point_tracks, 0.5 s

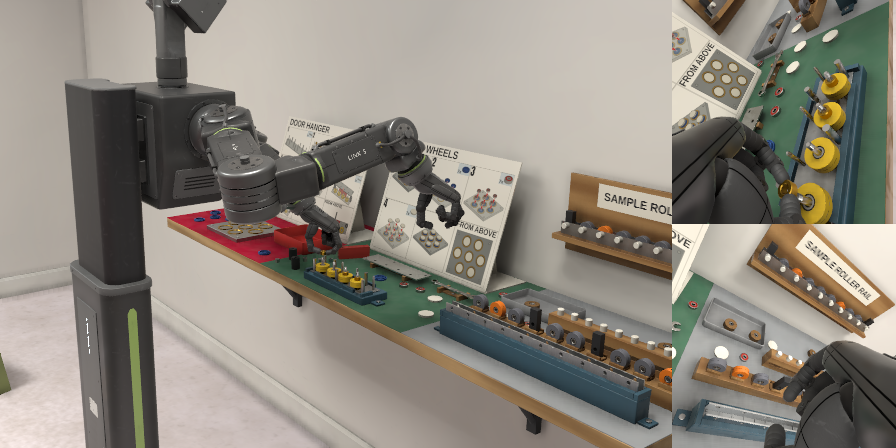R 192 11 1534, 0 97 26, 98 -4 18, 12, tips 14 22 91, 14 57 92, 6 36 62, -8 34 55, -18 33 50. L -26 72 1905, 0 96 26, -99 -4 15, 4, tips 14 -26 90, 16 -48 92, 6 -37 56, -9 -35 49, -18 -34 45. Base. Camera 640, 1 -96 -27
0: (440.7, 165.4, 1.503)
1: (429.9, 229.1, 1.531)
2: (446.5, 228.3, 1.537)
3: (0.014, 0.022, 0.091)
4: (0.014, 0.057, 0.092)
5: (0.006, 0.036, 0.062)
6: (-0.008, 0.034, 0.055)
7: (-0.018, 0.033, 0.050)
10: (323.7, 203.9, 1.873)
11: (318.6, 254.0, 1.906)
12: (328.9, 254.5, 1.903)
13: (0.014, -0.026, 0.090)
14: (0.016, -0.048, 0.092)
15: (0.006, -0.037, 0.056)
16: (-0.009, -0.035, 0.049)
17: (-0.018, -0.034, 0.045)
base: (0.000, 0.000, 0.000)

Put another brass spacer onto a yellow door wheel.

0: (440.7, 165.4, 1.503)
1: (429.9, 229.2, 1.531)
2: (446.5, 228.4, 1.537)
6: (-0.008, 0.034, 0.056)
7: (-0.017, 0.032, 0.050)
10: (322.8, 208.8, 1.876)
11: (318.9, 258.6, 1.911)
12: (327.6, 259.0, 1.908)
13: (0.015, -0.028, 0.089)
14: (0.016, -0.045, 0.090)
15: (0.006, -0.037, 0.055)
